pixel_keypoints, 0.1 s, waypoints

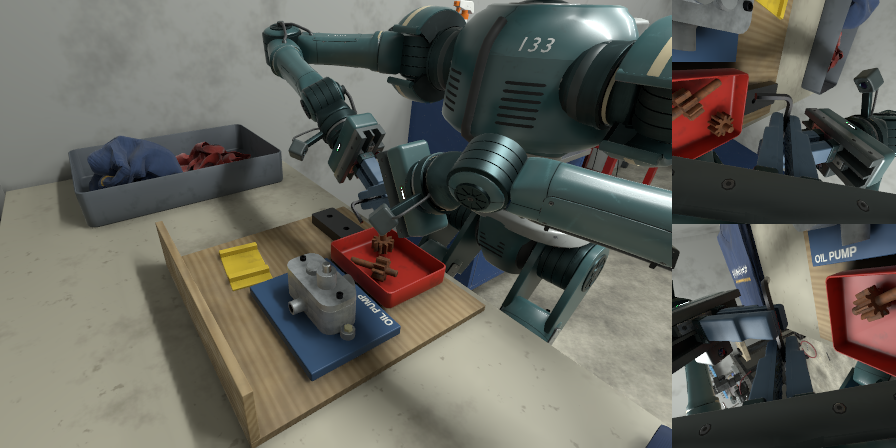R 75 -42 578, 47 81 -34, -29 51 81, 6. L 49 -37 558, -48 6 87, -27 -96 -8, 4. Base. Camera 432, 1 -86 -51

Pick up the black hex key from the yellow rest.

R509371501550450504544462496 L587444501530453501533471500 B500500500
